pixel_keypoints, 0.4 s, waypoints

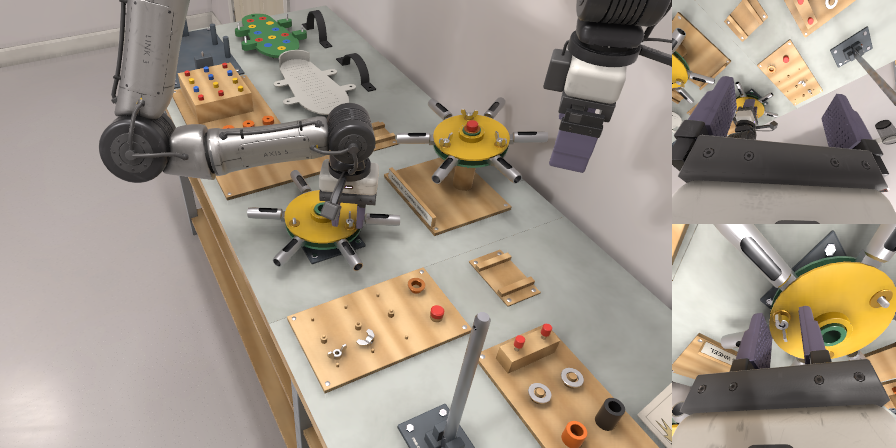R 22 -15 1016, 0 74 67, -99 -9 9, 32. L 280 -106 674, -1 73 68, -37 63 -68, 94. Base. Camera 756, 0 -73 -68

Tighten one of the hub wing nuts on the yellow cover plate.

R511404499525486502496486497 L768220501
